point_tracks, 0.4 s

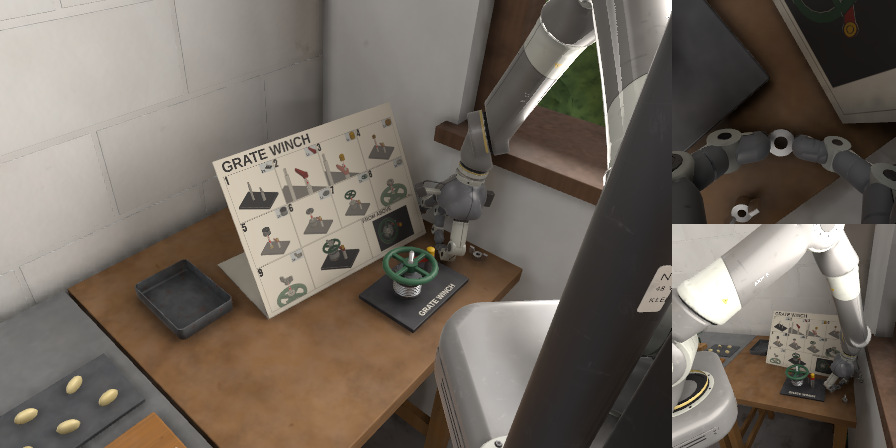R 226 49 1144, -21 79 57, -8 -60 80, 18, tips 0 -24 158, 30 114 166, 0 17 160, -30 116 165. Base. Camera 726, 2 -80 -60
0: (458.3, 200.3, 1.076)
1: (441.3, 251.1, 1.129)
2: (437.2, 240.1, 1.159)
3: (0.000, -0.024, 0.158)
4: (0.030, 0.114, 0.166)
5: (0.000, 0.017, 0.160)
6: (-0.030, 0.116, 0.165)
base: (0.000, 0.000, 0.000)

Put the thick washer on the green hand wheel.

0: (465.4, 189.4, 1.052)
1: (446.9, 239.5, 1.111)
2: (444.2, 232.7, 1.130)
3: (0.000, -0.021, 0.156)
4: (0.030, 0.106, 0.171)
5: (0.000, 0.013, 0.158)
6: (-0.030, 0.110, 0.168)
